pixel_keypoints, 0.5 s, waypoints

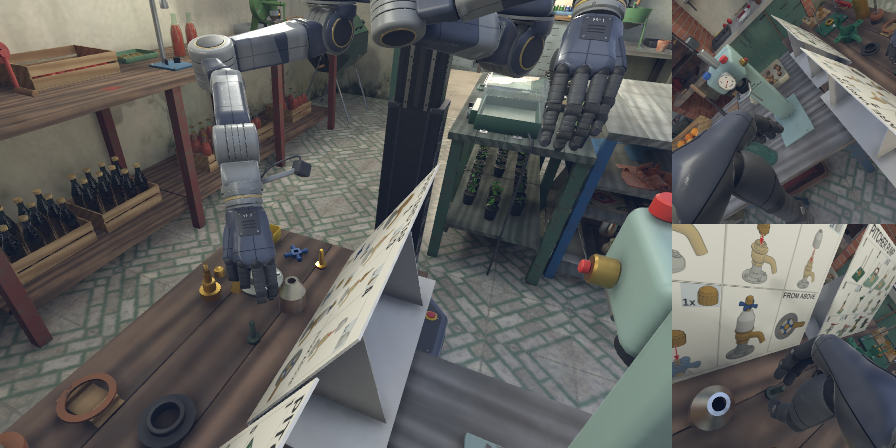R -121 104 640, -3 83 56, 27 55 -79, 23, tips 15 28 124, 23 66 125, 6 66 125, -10 41 64, -21 39 58. L 301 -140 533, -3 83 56, 41 -50 76, 96, tips 15 12 123, 21 -106 124, 4 -106 125, -13 -107 122, -28 -104 102. Base. Camera 546, 4 -83 -56

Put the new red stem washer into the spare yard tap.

R483442718480509695485530700t500500500i500500500m500500500r500499502l500500501 L746208501711332501713370501 B500500500
